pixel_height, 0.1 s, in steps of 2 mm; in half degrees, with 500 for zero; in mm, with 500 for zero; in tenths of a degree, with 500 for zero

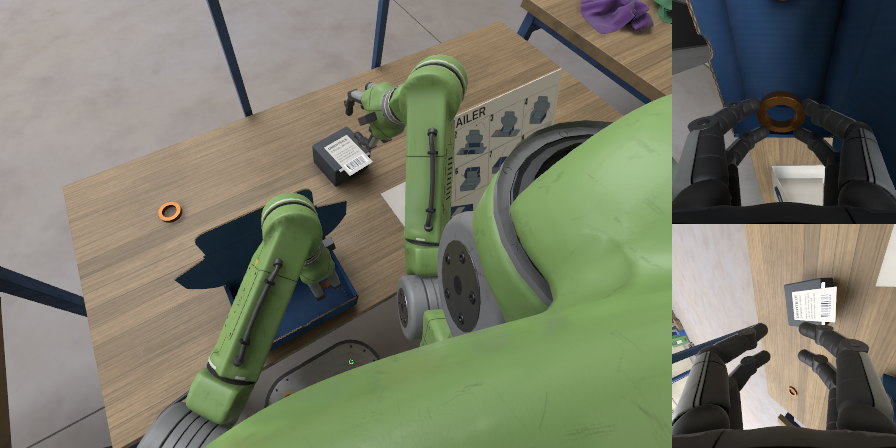R 54 503 502, -31 76 57, 36 65 -67, 34, tips 18 -25 146, 18 25 147, -18 25 147, -18 -25 146. L -34 654 222, 11 99 7, -46 -1 89, 43, tips 19 26 146, 18 -33 146, -18 -26 146, -18 20 146. Base. Camera 1555, 0 89 46, 100 0 0

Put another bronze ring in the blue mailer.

R361119526500500500501t500500500i500500500m500500500r500501500 L321277428499498499485t500488496i502514497m502520493r502489496 B500500500
